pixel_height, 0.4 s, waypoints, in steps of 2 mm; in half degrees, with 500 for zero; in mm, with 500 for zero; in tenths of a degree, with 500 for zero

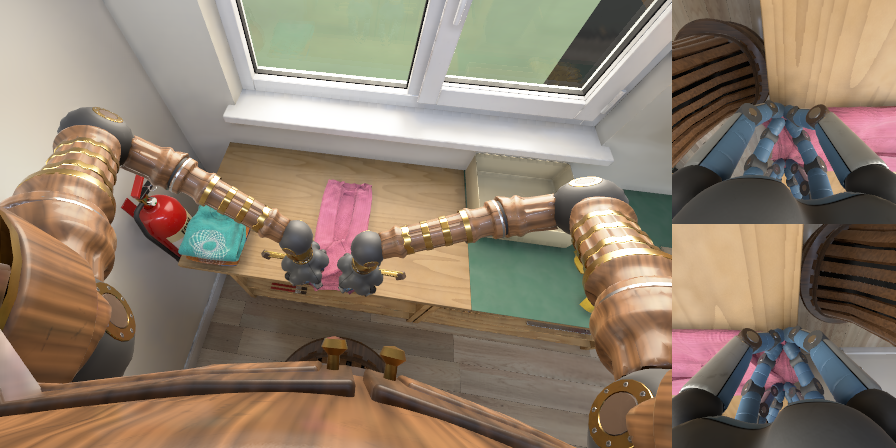R 60 914 277, -5 100 1, -81 -3 -58, 5, tips 0 -11 180, 11 -1 181, -2 14 181, -17 0 180. L -80 916 299, 5 100 -1, -58 4 81, 3, tips 0 10 179, 12 2 180, -1 -13 180, -17 -1 178. Base. Camera 1776, 0 88 47, 100 0 0

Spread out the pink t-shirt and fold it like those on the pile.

R354283430500500501495t500529481i460501467m502458469r540500472 L310276430500500500497t500473481i460498470m501540470r536501475 B500500500
